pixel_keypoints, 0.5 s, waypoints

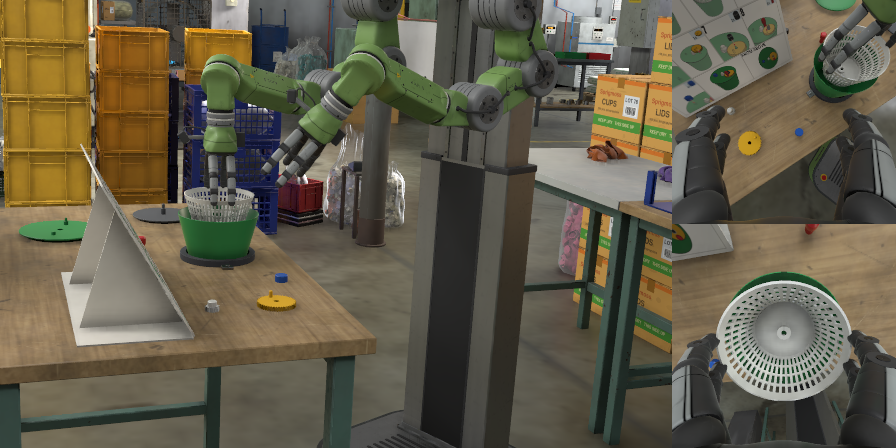R -254 -66 2064, -5 97 23, -22 -24 95, 126, tips 19 -78 144, 18 78 144, -18 79 144, -18 -78 144. L -99 -105 1849, -62 74 28, 23 -18 96, 126, tips 18 74 147, 18 -74 147, -18 -74 147, -18 74 147. Base. Camera 572, 5 -97 -23

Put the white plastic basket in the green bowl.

R384391504386484505380463502t498524506i501465508m501464508r501536508 L486348500
